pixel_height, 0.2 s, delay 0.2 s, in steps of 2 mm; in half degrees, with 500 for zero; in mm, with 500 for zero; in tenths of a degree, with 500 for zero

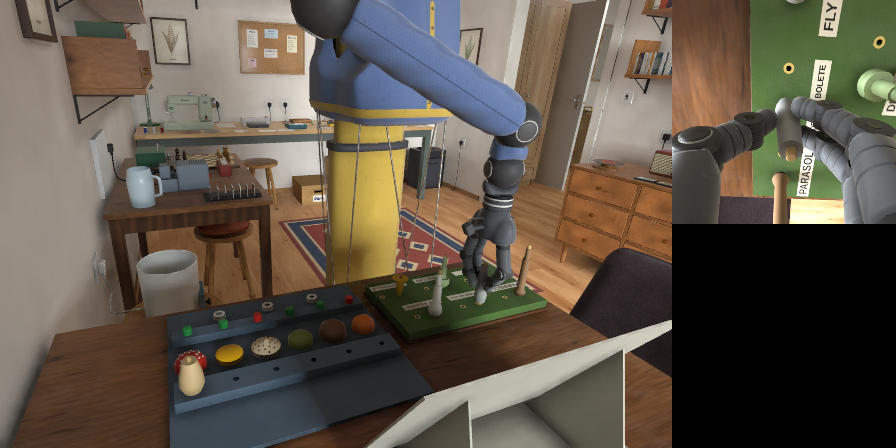R 354 452 824, 0 100 1, -38 -1 93, 13, tips 0 -17 177, 15 16 178, -15 21 178. Base. Camera 1293, 1 36 93, 100 -3 0

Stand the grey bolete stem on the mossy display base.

R482282418500500500487t500504499i500497499m500496499 B500500500
